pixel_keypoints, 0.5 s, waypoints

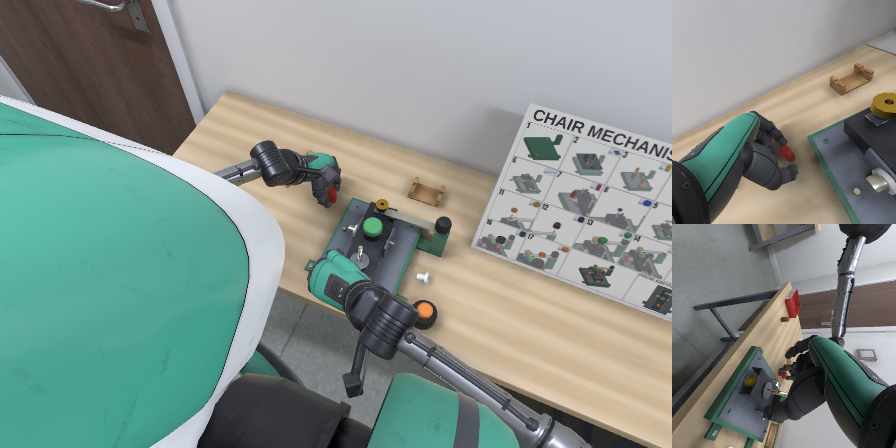R 14 94 794, 25 -5 97, -91 -34 22, 56, tips 15 -1 124, 15 96 125, 6 43 74, -10 40 66, -21 39 60. L -10 -64 1018, 25 61 75, -41 77 -49, 20, tips 15 -23 124, 15 -71 125, 6 -43 74, -10 -40 66, -21 -39 59. Base. Camera 1664, -1 -54 -84

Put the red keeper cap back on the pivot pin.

R488602500529596499486569501t500500500i500501500m500500499r500500499l499500500 L479394500492461502497446498t500494500i500509500m500500500r500500500l500500499 B500500500
